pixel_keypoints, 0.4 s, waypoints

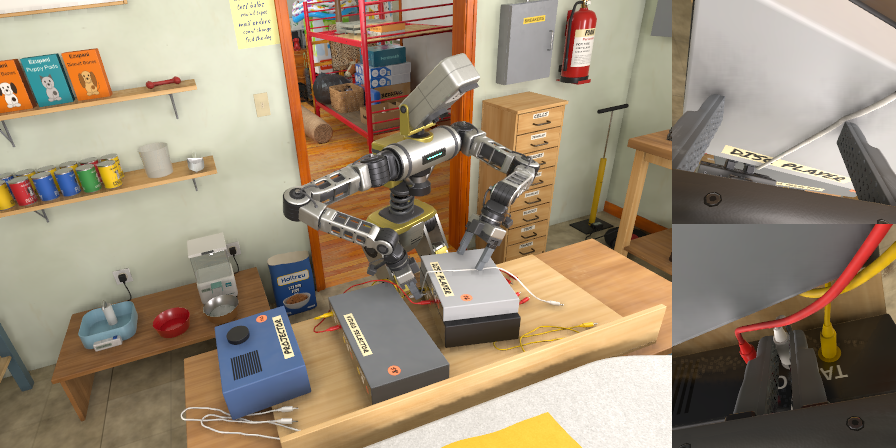R 241 208 1353, 48 76 43, -7 -46 89, 10. L 395 101 1323, -37 89 28, 30 40 -87, 87. Base. Camera 897, -10 -88 -47

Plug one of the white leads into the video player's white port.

R561560502578606505576600499 L652497490646565490623536495 B500500500
